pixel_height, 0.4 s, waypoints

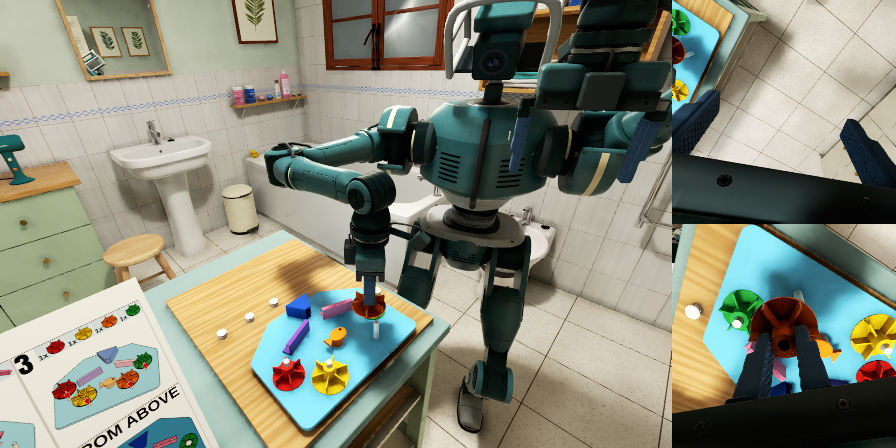R 45 405 462, -1 100 1, -9 1 -100, 21. L 295 144 394, 0 100 0, 90 0 -43, 110. Base. Camera 527, -2 48 88, 100 5 0

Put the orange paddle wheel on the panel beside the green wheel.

R376306107497499500479 L567166383 B500500500
